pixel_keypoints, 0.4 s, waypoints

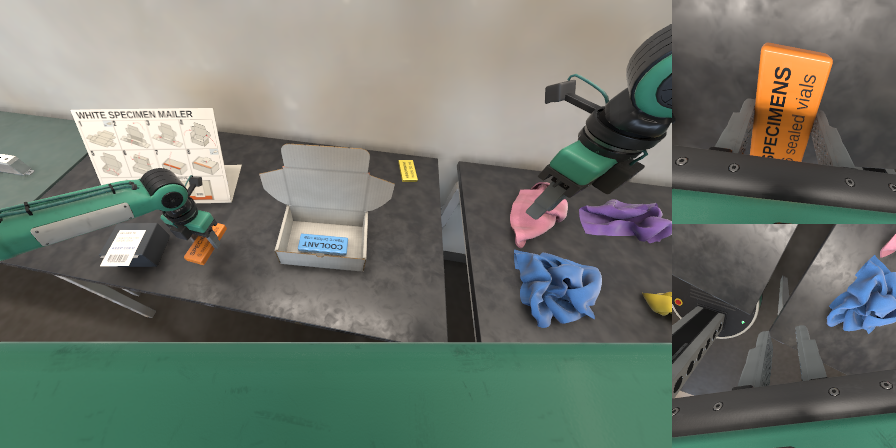R 336 -29 416, 1 58 81, 87 -41 29, 24. L -362 47 714, 0 57 82, 96 22 -16, 55. Base. Head 0 55. Camera 1498, 0 -57 -82

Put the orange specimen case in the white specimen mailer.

R767380503696480502713464502 L380460441405514439390494460 B500500500 E505497
